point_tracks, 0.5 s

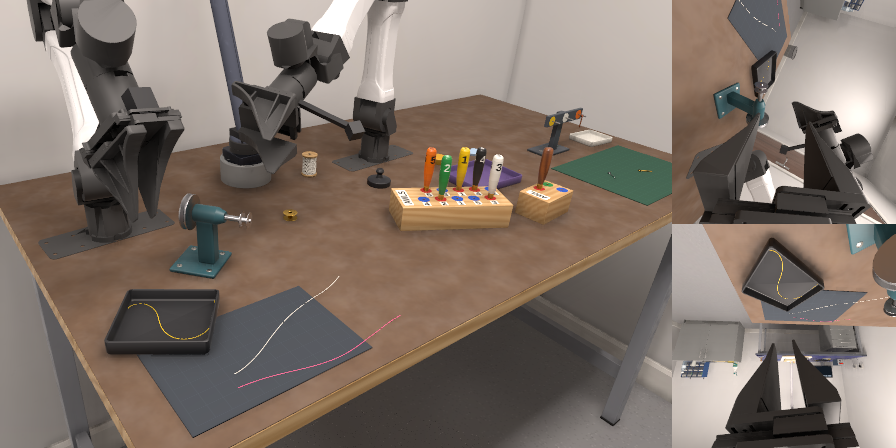R -234 -17 679, 41 91 -10, 62 -20 76, 22. L -94 -105 826, -40 69 -61, 1 -66 -75, 60. Camera 463, 6 -88 -47
0: (102.6, 120.5, 0.690)
1: (124.3, 212.6, 0.663)
2: (155.1, 206.1, 0.695)
10: (306.0, 104.5, 0.898)
11: (268.7, 129.4, 0.795)
12: (272.8, 170.8, 0.856)

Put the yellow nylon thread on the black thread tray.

done
